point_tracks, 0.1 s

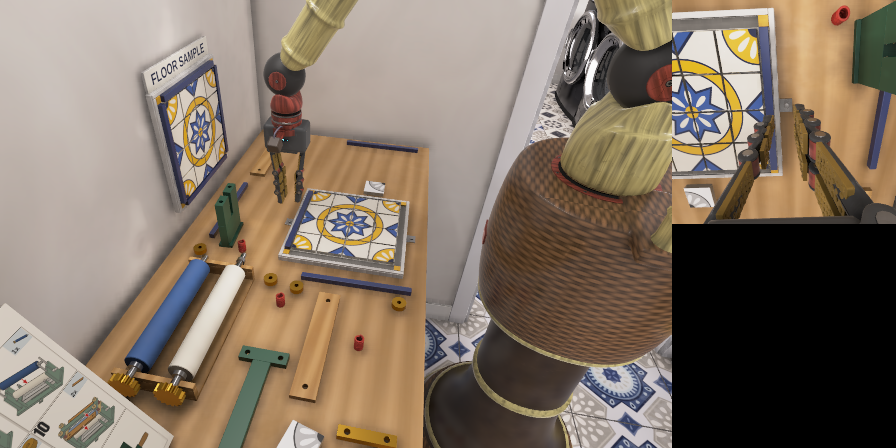R -109 -75 991, -3 79 62, -98 -13 12, 24. Base. Camera 646, 3 -79 -62
0: (287.0, 145.9, 0.917)
1: (298.2, 192.6, 0.988)
2: (280.1, 190.3, 0.994)
base: (0.000, 0.000, 0.000)

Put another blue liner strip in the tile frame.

0: (269.9, 128.7, 0.897)
1: (282.8, 177.6, 0.969)
2: (264.4, 175.4, 0.974)
